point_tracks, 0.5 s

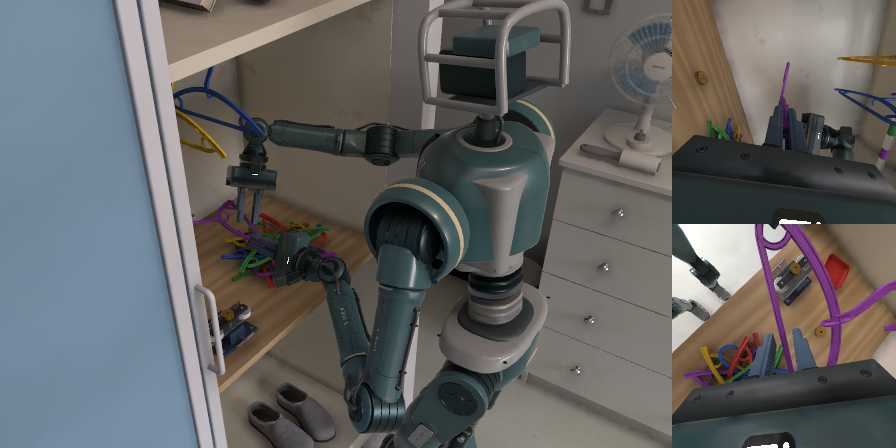R -212 -14 1590, -12 99 9, -90 -7 -43, 25. L -176 39 1464, -83 -32 46, 20 -93 -29, 5. Base. Camera 1084, -1 -83 -55
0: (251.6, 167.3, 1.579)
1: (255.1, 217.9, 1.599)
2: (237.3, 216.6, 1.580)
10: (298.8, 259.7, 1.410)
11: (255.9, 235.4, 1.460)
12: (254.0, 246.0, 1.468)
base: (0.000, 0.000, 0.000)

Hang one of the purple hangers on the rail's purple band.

0: (253.8, 155.1, 1.577)
1: (257.9, 206.4, 1.591)
2: (238.5, 204.4, 1.570)
10: (298.8, 259.8, 1.409)
11: (255.8, 236.5, 1.461)
12: (254.2, 245.0, 1.467)
